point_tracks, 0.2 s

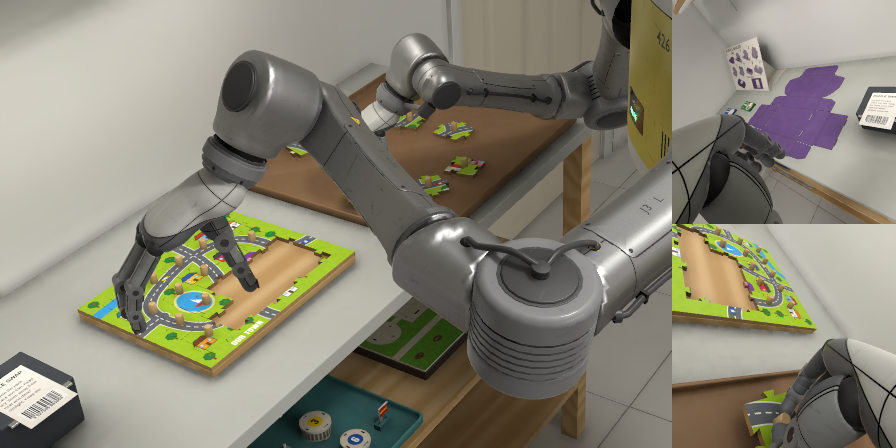R 48 -63 1888, 10 85 52, -99 14 -5, 0, tips 18 39 122, 19 63 124, 7 47 76, -11 43 68. L -151 72 1170, 10 85 52, 93 -27 25, 104, tips 9 10 133, 25 -112 135, 6 -113 135, -11 -113 131. Base. Camera 1764, -10 -85 -52
0: (357.4, 122.0, 1.826)
1: (369.5, 184.9, 1.889)
2: (357.6, 186.6, 1.888)
3: (0.018, 0.039, 0.122)
4: (0.019, 0.063, 0.124)
5: (0.007, 0.047, 0.076)
6: (-0.011, 0.043, 0.068)
10: (170.1, 192.9, 1.108)
11: (247.2, 275.6, 1.185)
12: (133.0, 308.8, 1.155)
13: (0.009, 0.010, 0.133)
14: (0.025, -0.112, 0.135)
15: (0.006, -0.113, 0.135)
16: (-0.011, -0.113, 0.131)
base: (0.000, 0.000, 0.000)

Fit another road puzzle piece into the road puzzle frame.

0: (347.4, 116.3, 1.802)
1: (359.9, 180.4, 1.865)
2: (348.0, 182.0, 1.864)
3: (0.018, 0.042, 0.121)
4: (0.019, 0.060, 0.122)
5: (0.007, 0.047, 0.075)
6: (-0.011, 0.044, 0.067)
10: (170.2, 192.8, 1.108)
11: (247.2, 275.5, 1.185)
12: (133.0, 308.7, 1.155)
